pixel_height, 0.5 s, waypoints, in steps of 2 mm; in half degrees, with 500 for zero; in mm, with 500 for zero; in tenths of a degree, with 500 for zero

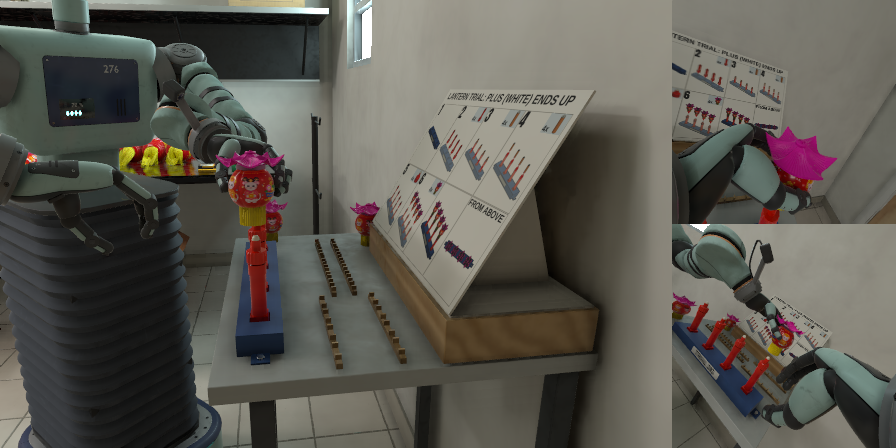R -228 150 482, 26 89 37, 86 -39 34, 30, tips 13 18 105, 18 60 105, 4 61 105. L -106 115 581, 17 45 -88, -98 -1 -19, 51, tips 13 -7 105, 18 -70 106, 3 -70 105. Base. Camera 1107, 0 28 96, 100 0 0

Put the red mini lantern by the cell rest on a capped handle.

R124234479500500500499t500499500i500499500m500500500 L253185495499500500485t500488500i499507500m501504500 B500500500
